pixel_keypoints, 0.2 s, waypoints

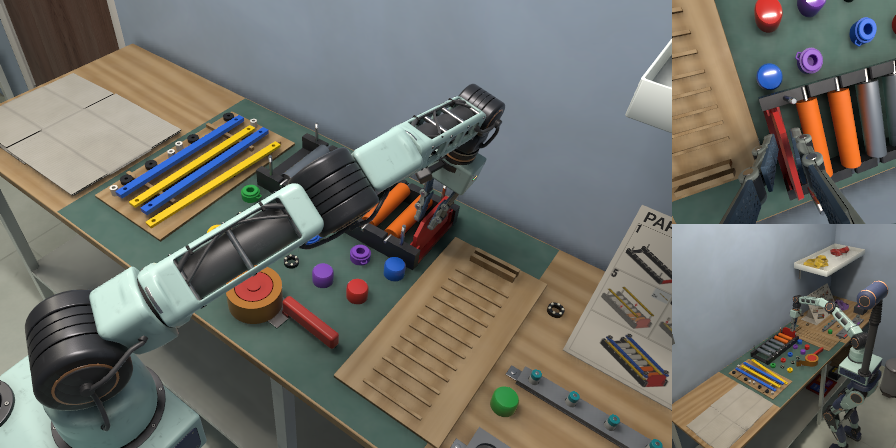R 187 -18 1177, -17 61 78, -78 -56 27, 20. Base. Camera 924, 2 -71 -70

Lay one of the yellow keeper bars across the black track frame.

R610422495
